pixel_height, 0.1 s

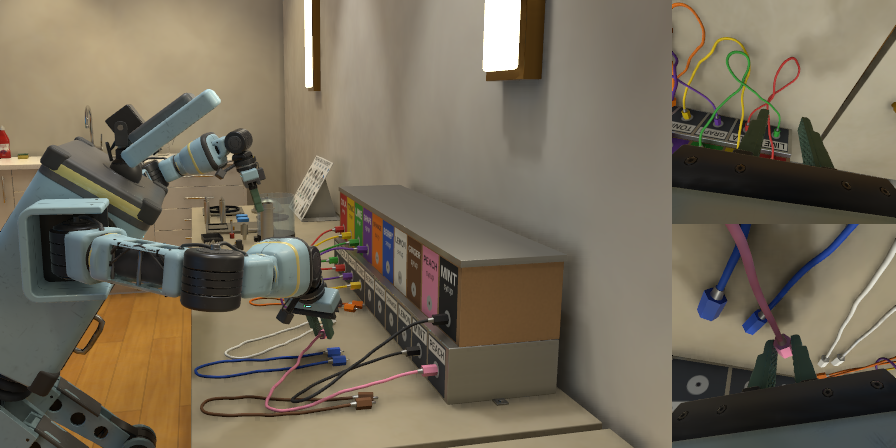R -30 509 1412, 22 86 45, -90 0 43, 19. L -237 328 2020, 26 96 5, -21 1 98, 38. Base. Camera 557, 0 19 98, 100 1 0

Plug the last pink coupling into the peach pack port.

R329316086501515499481 L258206229 B500500500
